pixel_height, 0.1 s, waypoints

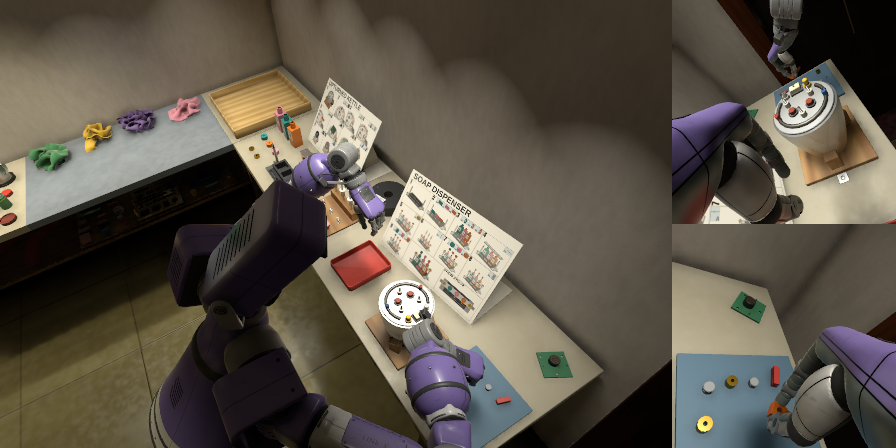R 205 1039 409, 0 100 0, 98 0 -18, 1, tips 15 35 124, 16 59 126, 7 44 66, -10 41 58. L -2 891 783, 0 100 0, -63 0 78, 10, tips 15 -29 124, 16 -65 125, 7 -43 74, -10 -41 65. Base. Camera 1151, -8 74 67, 99 11 0

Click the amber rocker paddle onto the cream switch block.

R457363137500489501499t501512496i501488496m500500498r500501499 L368228261500500500499t500499500i500501500m499500500r500500500 B500500500
